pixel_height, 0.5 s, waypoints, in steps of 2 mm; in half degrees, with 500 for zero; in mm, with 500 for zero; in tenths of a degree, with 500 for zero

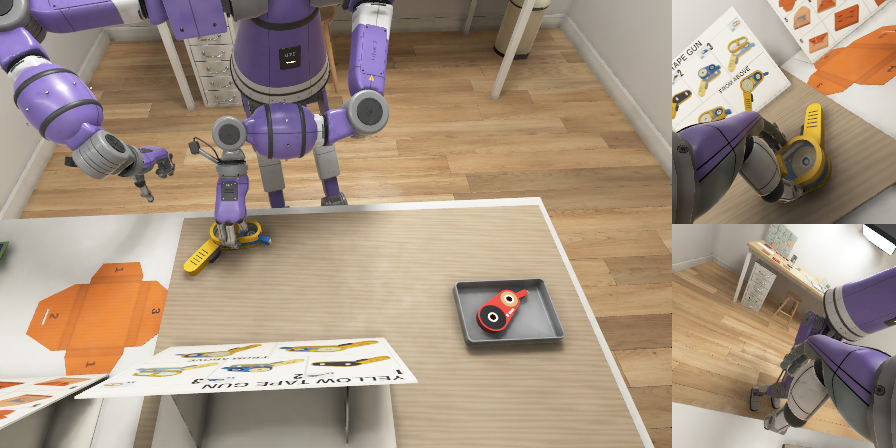R -426 714 639, 0 100 0, 21 0 98, 70, tips 15 4 124, 24 89 126, 6 89 125, -10 41 66. L -231 742 521, 2 100 0, 1 0 100, 52, tips 17 -11 124, 24 -79 125, 7 -77 126, -10 -37 59. Base. Camera 1591, 0 81 59, 100 0 0

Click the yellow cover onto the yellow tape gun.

R158182439500500500501t500500500i500500500m500500500r500500500 L236231422500500506485t504448481i497528493m499525492r500500500
